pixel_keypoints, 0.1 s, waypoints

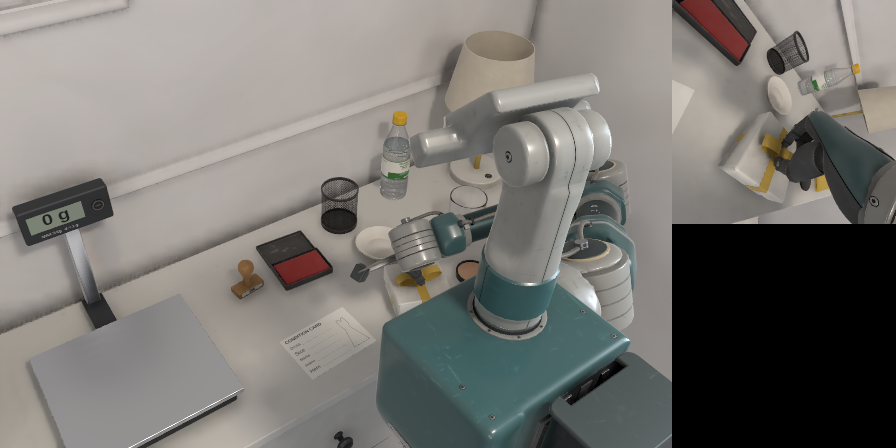R 157 99 1267, 36 64 68, -24 -64 73, 3, tips 15 35 124, 15 62 125, 7 45 62, -10 43 56, -22 42 51. Camera 965, 2 -76 -65

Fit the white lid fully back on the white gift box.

R562517501582581502579571499t501509497i502491498m500500500r500500500l501500500
